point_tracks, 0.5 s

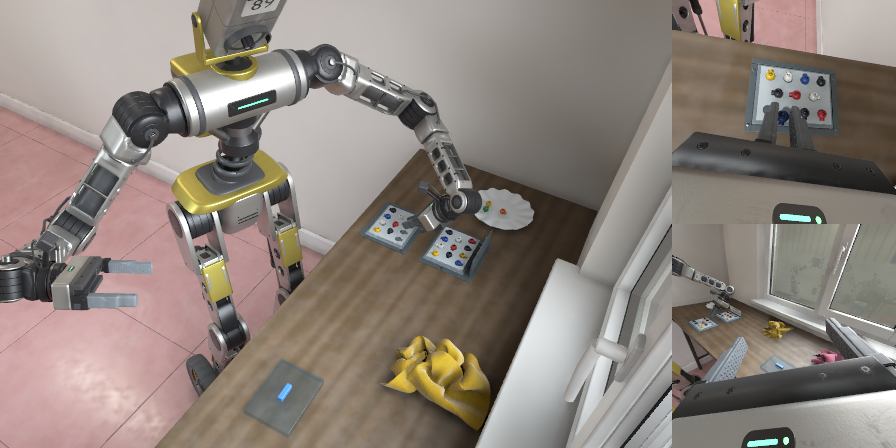R -340 101 952, 99 3 13, 11 36 -93, 110. L 203 -5 1533, -56 24 79, 62 -52 59, 16. Base. Camera 1821, 4 -74 -67
0: (63.1, 280.6, 0.936)
1: (144.9, 265.7, 1.012)
2: (127.8, 300.8, 0.891)
10: (439.4, 210.2, 1.438)
11: (412.1, 218.0, 1.543)
12: (405.0, 224.7, 1.522)
base: (0.000, 0.000, 0.000)

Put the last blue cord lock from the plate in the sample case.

0: (63.3, 280.7, 0.937)
1: (145.0, 265.8, 1.012)
2: (128.0, 300.8, 0.892)
10: (431.0, 214.8, 1.452)
11: (401.0, 224.9, 1.549)
12: (396.4, 231.1, 1.530)
